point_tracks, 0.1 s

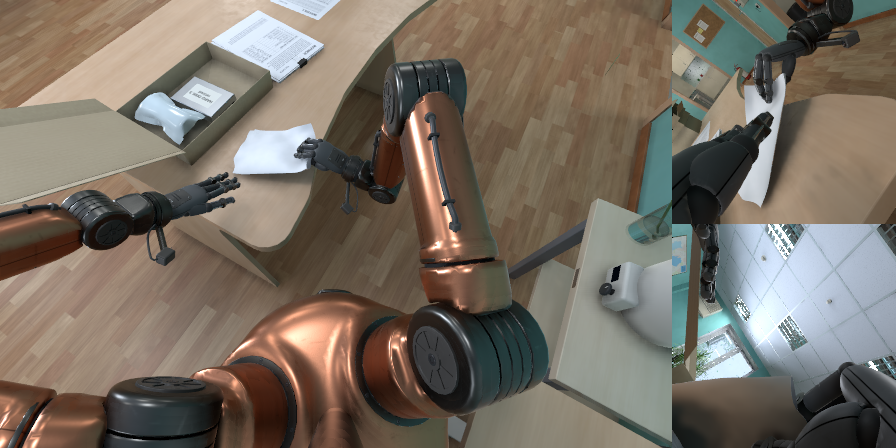R -86 -163 743, -79 -20 58, -46 -43 -78, 0, tips 14 30 105, 17 42 105, 3 38 105, -10 38 102. L -260 -18 656, 8 33 94, -61 76 -21, 23, tips 46 -87 62, 22 -120 81, 4 -126 89, -15 -123 81. Camera 1402, 0 -44 -90
0: (339.0, 158.6, 0.673)
1: (300.9, 156.7, 0.750)
2: (296.3, 151.7, 0.735)
3: (0.014, 0.030, 0.105)
4: (0.017, 0.042, 0.105)
5: (0.003, 0.038, 0.105)
6: (-0.010, 0.038, 0.102)
10: (179.1, 189.8, 0.543)
11: (203.4, 222.3, 0.651)
12: (217.9, 206.6, 0.661)
13: (0.046, -0.087, 0.062)
14: (0.022, -0.120, 0.081)
15: (0.004, -0.126, 0.089)
16: (-0.015, -0.123, 0.081)

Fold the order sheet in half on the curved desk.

0: (336.3, 167.3, 0.676)
1: (300.0, 163.0, 0.755)
2: (295.3, 157.9, 0.739)
3: (0.014, 0.045, 0.100)
4: (0.016, 0.033, 0.102)
5: (0.004, 0.034, 0.103)
6: (-0.010, 0.039, 0.102)
10: (181.6, 183.6, 0.558)
11: (205.5, 215.9, 0.667)
12: (220.4, 201.3, 0.675)
14: (0.022, -0.120, 0.082)
15: (0.004, -0.129, 0.085)
